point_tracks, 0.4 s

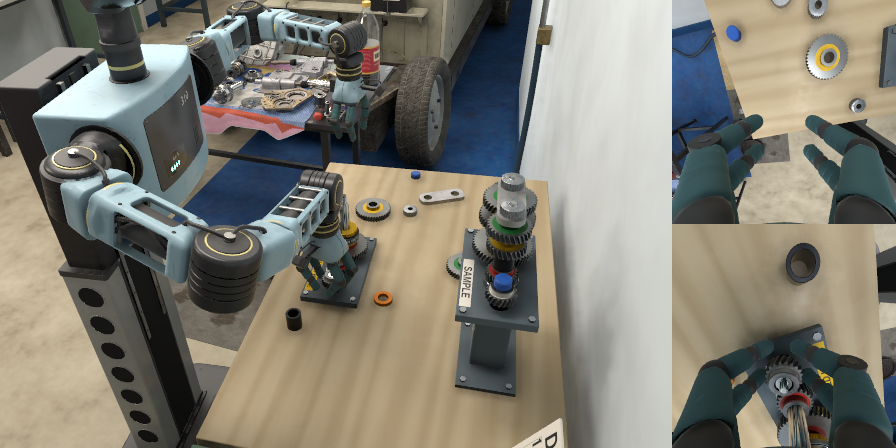R -18 117 1152, 4 80 60, -84 -29 45, 16, tips 19 -18 129, 19 14 128, -19 27 131, -19 -27 131. L 37 -233 1414, 5 80 60, -44 56 -71, 43, tips 18 30 131, 19 -30 131, -19 -30 131, -19 30 131. Base. Camera 828, -5 -80 -60
0: (322.9, 234.1, 1.080)
1: (333.7, 284.9, 1.144)
2: (318.7, 278.7, 1.160)
3: (0.019, -0.018, 0.129)
4: (0.019, 0.014, 0.128)
5: (-0.019, 0.027, 0.131)
6: (-0.019, -0.027, 0.131)
10: (348.4, 81.2, 1.342)
11: (344.8, 133.5, 1.391)
12: (355.7, 122.1, 1.436)
13: (0.018, 0.030, 0.131)
14: (0.019, -0.030, 0.131)
15: (-0.019, -0.030, 0.131)
16: (-0.019, 0.030, 0.131)
base: (0.000, 0.000, 0.000)

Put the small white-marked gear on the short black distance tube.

0: (323.1, 235.3, 1.083)
1: (333.9, 285.8, 1.146)
2: (318.9, 279.7, 1.162)
3: (0.019, -0.019, 0.129)
5: (-0.019, 0.012, 0.127)
6: (-0.019, -0.012, 0.127)
10: (348.3, 81.1, 1.342)
11: (344.7, 133.5, 1.391)
12: (355.6, 122.0, 1.436)
